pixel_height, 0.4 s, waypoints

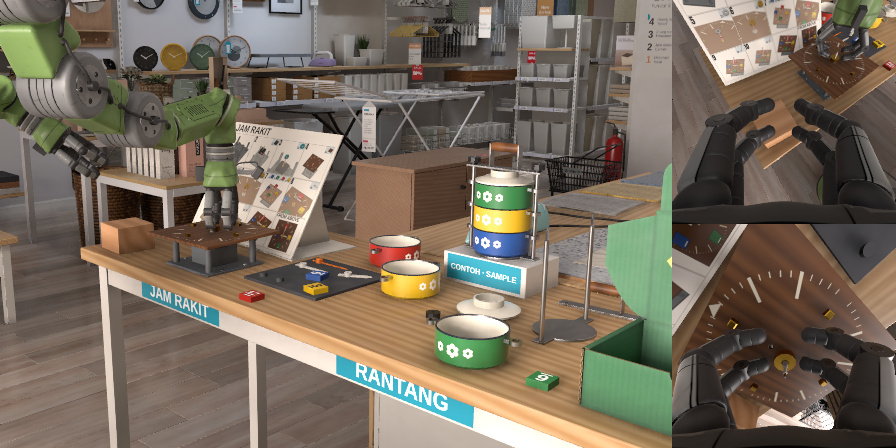R -242 384 1675, 0 100 -1, -2 -1 -100, 34, tips 18 -25 131, 18 25 131, -18 25 131, -18 -25 130. L -532 265 1783, 78 62 13, 17 0 -99, 21, tips 18 18 147, 18 -18 147, -18 -18 147, -18 18 147. Base. Camera 462, 0 22 98, 100 0 0

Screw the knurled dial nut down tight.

R222228079500501500489t500506500i500495500m500495500r500505500 L097165197500500500501t500500499i500500499m500500499r500500500 B500500500
